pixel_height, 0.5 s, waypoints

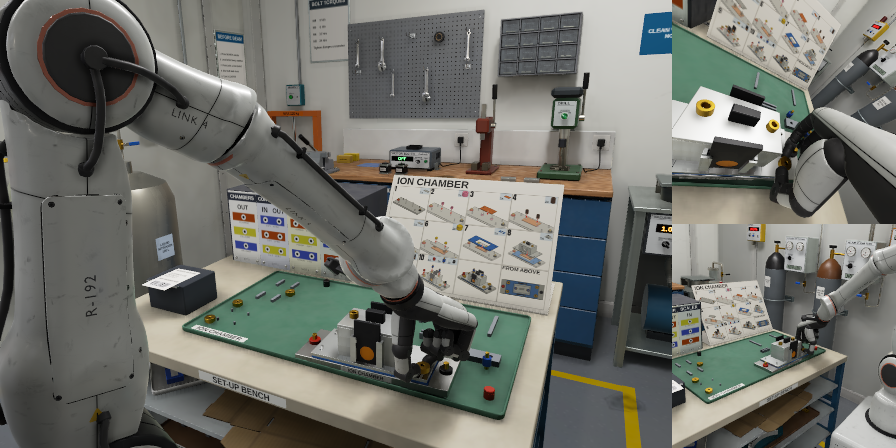R 138 465 703, 0 100 1, 77 0 63, 7, tips 24 45 155, 27 83 156, 9 64 89, -14 61 79, -31 60 72. Base. Camera 491, -1 27 96, 100 3 0

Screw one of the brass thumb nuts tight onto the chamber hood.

R423372026500500500493t502516493i502487493m500500500r500500500l501500500 B500500500
